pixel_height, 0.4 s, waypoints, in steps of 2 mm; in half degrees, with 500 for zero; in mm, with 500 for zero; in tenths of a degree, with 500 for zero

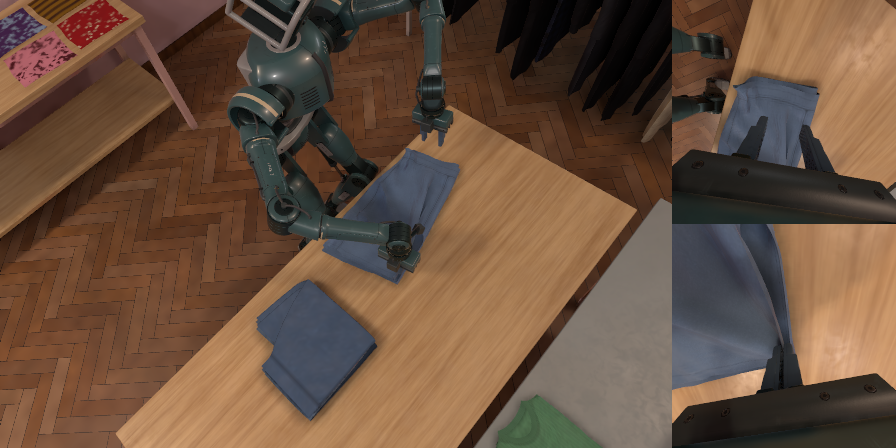R 25 1297 557, -1 100 0, 85 1 -52, 2. L 153 1176 931, 5 100 -5, 85 -7 -53, 45. Base. Camera 2135, -11 87 48, 99 12 0

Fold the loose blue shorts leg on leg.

R398269418500501500498 L431138480 B501500500
